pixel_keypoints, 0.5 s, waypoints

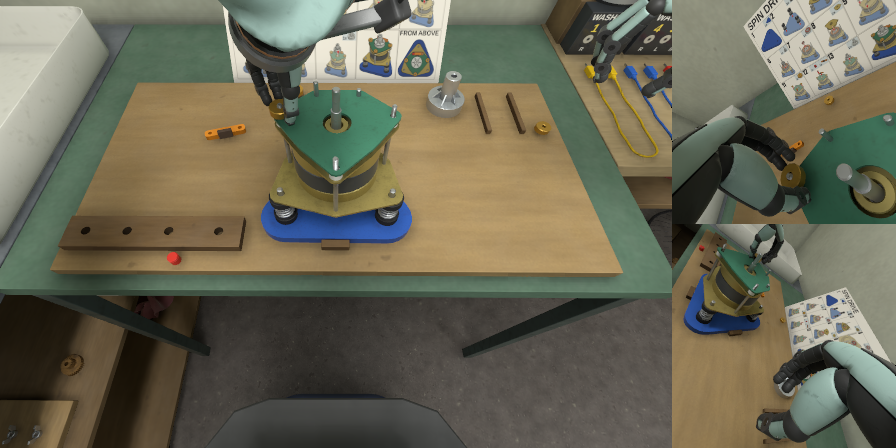R 302 -151 330, 0 48 87, -81 -51 28, 33, tips 12 17 104, 20 62 105, 5 62 105. L -64 -137 369, 0 48 88, 54 74 -41, 29, tips 13 -19 105, 20 -60 105, 5 -60 105. Base. Head 0 46. Camera 1239, 0 -49 -87

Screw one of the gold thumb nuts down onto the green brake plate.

R893100500815294502765267498t500500500i500500500 L421148503452336507435306497t500499499i500506500m500508500 B500500500
